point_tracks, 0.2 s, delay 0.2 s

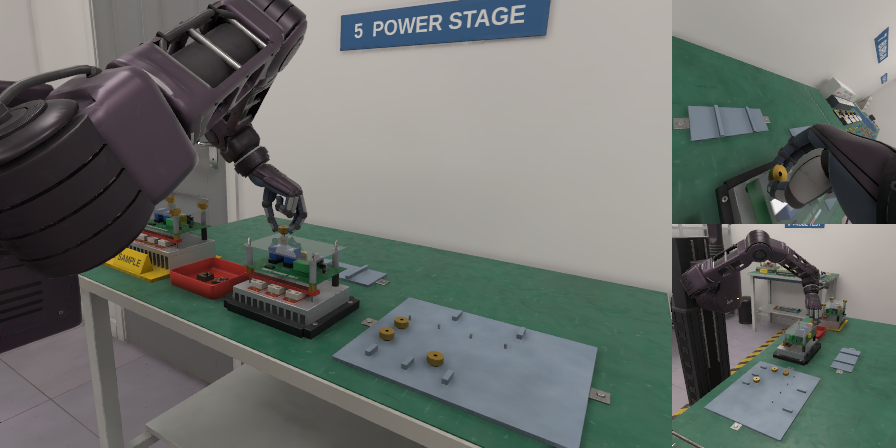R -95 4 793, -2 97 24, 100 2 0, 16, tips 12 23 104, 20 51 105, 5 52 105, -8 36 47, -18 35 43. Base. Camera 324, 2 -97 -24
0: (282.8, 159.2, 0.765)
1: (273.6, 224.9, 0.793)
2: (293.0, 225.3, 0.794)
3: (0.012, 0.023, 0.104)
4: (0.020, 0.051, 0.105)
5: (0.005, 0.052, 0.105)
6: (-0.008, 0.036, 0.047)
7: (-0.018, 0.035, 0.043)
base: (0.000, 0.000, 0.000)

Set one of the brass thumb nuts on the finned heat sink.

0: (282.9, 159.4, 0.764)
1: (278.9, 226.1, 0.786)
2: (287.8, 224.5, 0.799)
3: (0.015, 0.042, 0.098)
4: (0.018, 0.044, 0.102)
5: (0.005, 0.043, 0.101)
6: (-0.008, 0.035, 0.052)
7: (-0.018, 0.033, 0.047)
